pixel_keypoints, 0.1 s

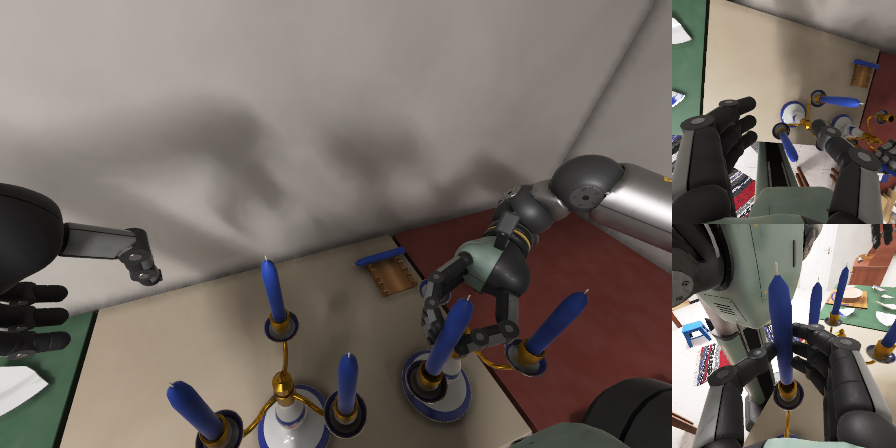R 134 128 339, -65 64 -42, -75 -44 49, 14, tips 0 -16 144, 23 15 146, 0 16 146, -23 14 146. L -214 63 261, 1 48 88, 89 -40 21, 64, tips 0 42 145, 23 -40 147, 0 -40 147, -23 -40 147. Base. Camera 621, 0 -75 -66

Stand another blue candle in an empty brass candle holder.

R656558514621670525606655504t500527486i500484494m500484494r500484493 L119512501313570502209637499t500500500i500500500m500500500r500501500 B500500500
